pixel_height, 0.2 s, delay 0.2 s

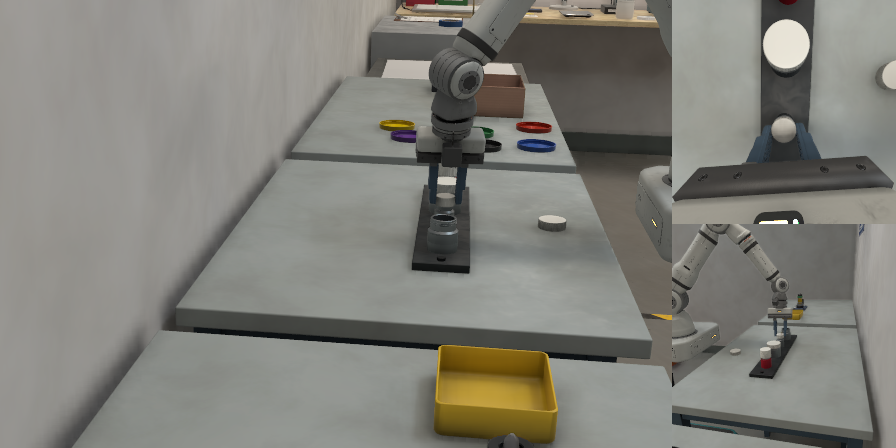R 199 462 1642, 0 97 23, 100 0 -1, 33. Base. Camera 539, 1 30 95, 100 -2 0

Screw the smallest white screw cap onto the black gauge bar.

R443197072499603501495 B500500500
